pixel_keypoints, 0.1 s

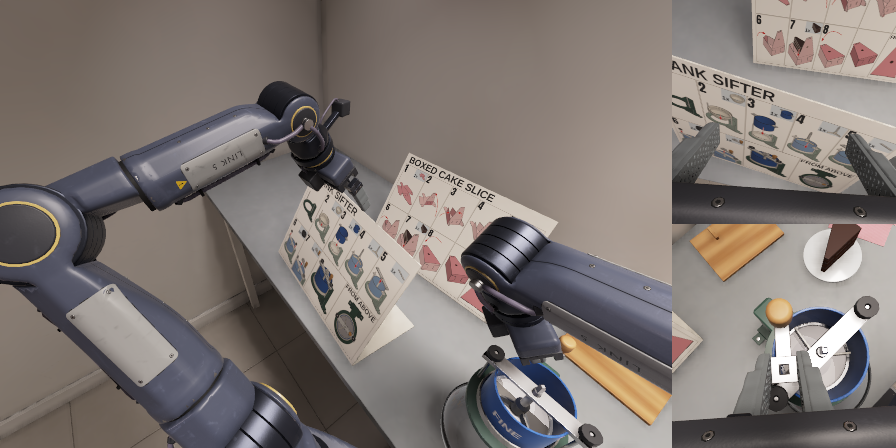R 295 184 463, 50 66 56, -5 67 -74, 21. L 12 -66 619, 35 41 84, 71 47 -53, 110. Base. Head 35 42. Camera 722, 0 -74 -67

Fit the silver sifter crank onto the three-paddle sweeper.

R682624493693675478698694512 L481397499529471500483431499 B500500500
